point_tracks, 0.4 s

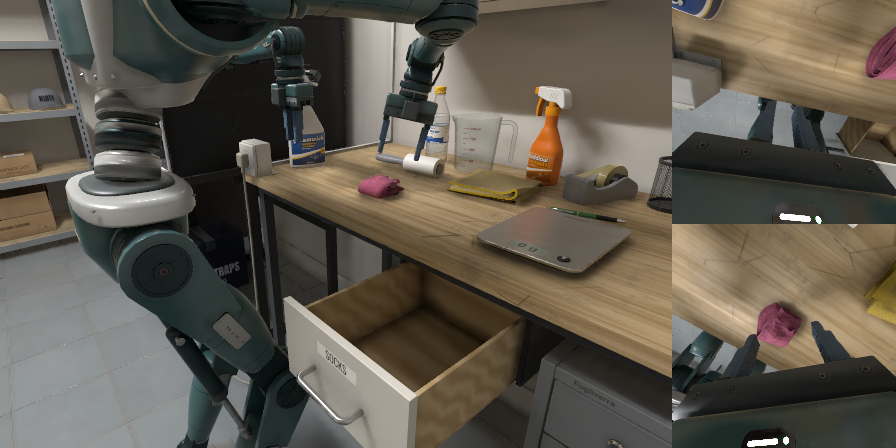R 146 -168 945, -20 92 34, 97 23 -6, 74. L -101 -214 994, 3 92 38, 62 28 -73, 24. Base. Camera 1105, -3 -92 -38
0: (411.9, 97.0, 0.903)
1: (378.3, 145.7, 0.948)
2: (418.1, 154.7, 0.942)
10: (289.8, 82.8, 0.948)
11: (298.6, 136.0, 0.978)
12: (288.6, 133.8, 1.010)
base: (0.000, 0.000, 0.000)

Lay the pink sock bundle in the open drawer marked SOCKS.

0: (392.4, 97.6, 0.880)
1: (361.7, 146.5, 0.960)
2: (408.6, 158.7, 0.894)
10: (289.9, 83.0, 0.948)
11: (298.6, 136.2, 0.978)
12: (288.7, 134.0, 1.010)
